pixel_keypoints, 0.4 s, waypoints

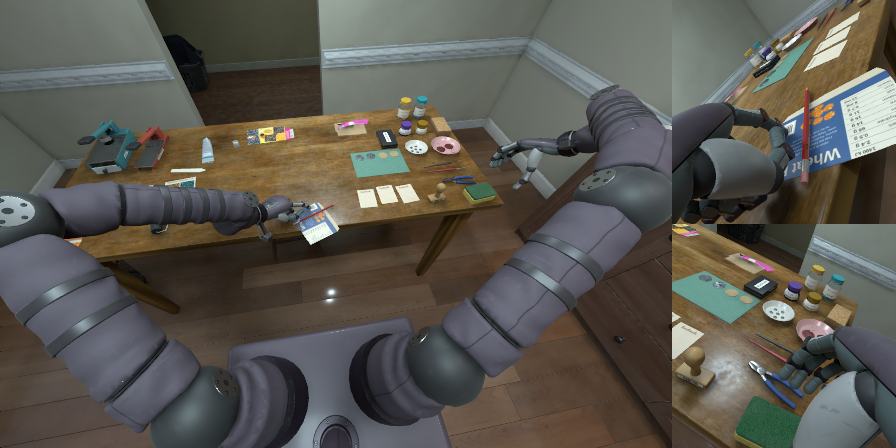R 535 -156 774, -29 63 72, -30 -78 55, 89, tips 15 -10 139, 21 94 141, 4 93 141, -13 95 136, -27 97 121. L -155 -9 862, 20 36 91, -62 77 -17, 0, tips 34 -88 106, 30 -118 140, 5 -31 68, -8 -30 61, -21 -30 57. Camera 1451, 0 -58 -82

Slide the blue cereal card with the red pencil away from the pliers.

R700376500680445496654407503t500500500i500499500m500500500r500500500l500500500 L440474512453499511456492511t500500500i500500500m500500500r500500500l500500500
